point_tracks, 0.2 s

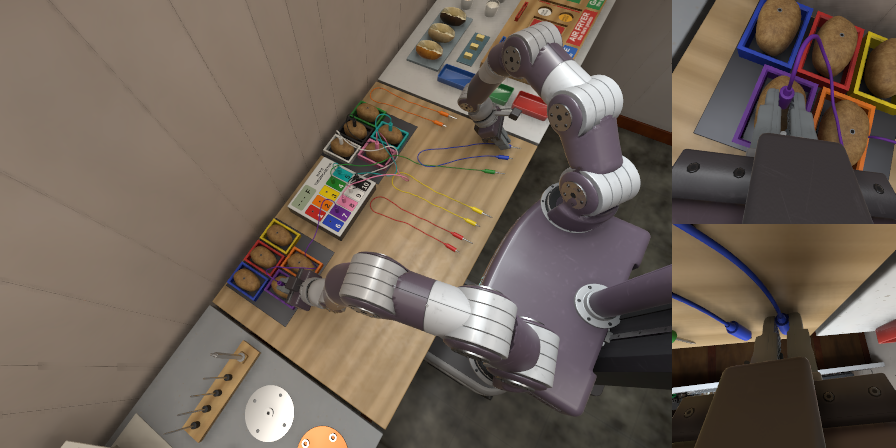R 538 -258 1126, 68 45 58, 31 -89 33, 12. L -143 171 976, -64 3 77, 36 -88 33, 12. Base. Camera 1017, -12 -38 -92
0: (487.0, 119.1, 1.057)
1: (502.6, 146.4, 1.121)
2: (504.1, 138.3, 1.131)
10: (308.4, 289.7, 0.883)
11: (285.7, 279.3, 0.981)
12: (281.1, 289.9, 0.971)
base: (0.000, 0.000, 0.000)

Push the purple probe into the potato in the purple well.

0: (490.7, 113.1, 1.032)
1: (504.4, 140.6, 1.102)
2: (505.8, 135.4, 1.108)
10: (308.4, 289.6, 0.885)
11: (286.8, 276.9, 0.985)
12: (280.2, 292.2, 0.971)
